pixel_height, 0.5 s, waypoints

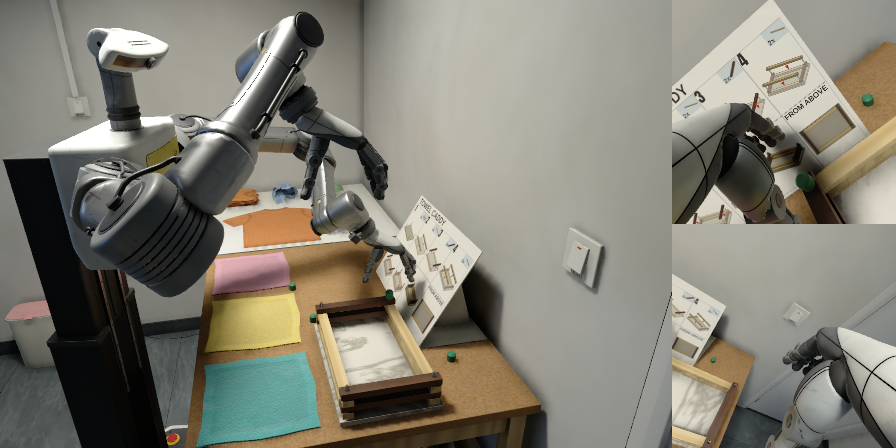R 3 256 751, 0 100 0, 100 0 4, 104, tips 9 -10 133, 25 112 135, 7 113 135, -11 113 131. L 127 630 1101, 0 100 0, -99 0 -13, 104, tips 9 10 133, 25 -112 135, 7 -112 135, -11 -110 132. Base. Camera 771, -1 39 92, 100 2 0

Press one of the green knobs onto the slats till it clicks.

R340189515 L388278138500500500467t503481501i500518501m500520500r500519500
